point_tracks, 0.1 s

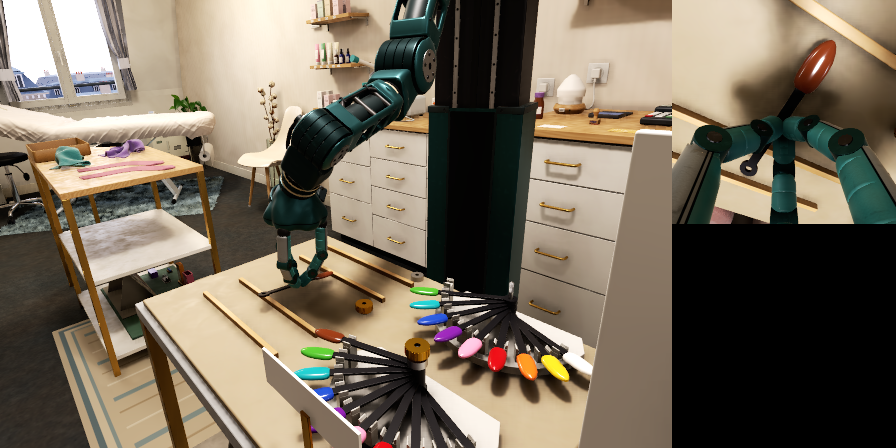R -63 88 709, 0 95 31, 61 25 -75, 0, tips 0 -9 152, 6 3 153, -7 4 152. Base. Camera 377, -6 -93 -35
0: (294.4, 206.2, 0.671)
1: (293.4, 274.4, 0.716)
2: (300.0, 278.5, 0.701)
3: (0.000, -0.009, 0.152)
4: (0.006, 0.003, 0.153)
5: (-0.007, 0.004, 0.152)
base: (0.000, 0.000, 0.000)

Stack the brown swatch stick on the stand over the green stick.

0: (295.8, 203.3, 0.668)
1: (294.6, 272.1, 0.713)
2: (301.5, 276.1, 0.698)
3: (0.000, -0.001, 0.148)
4: (-0.005, -0.003, 0.145)
5: (0.004, -0.002, 0.145)
